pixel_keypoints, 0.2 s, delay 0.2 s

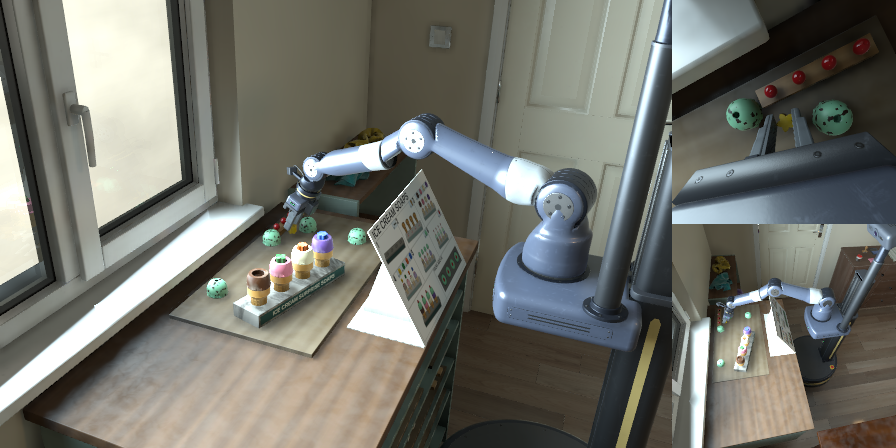R -132 -1 1922, -38 71 59, 53 -36 77, 24. Base. Camera 900, 2 -90 -44

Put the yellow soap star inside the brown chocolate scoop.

R465441450447492451453485449 B500500500
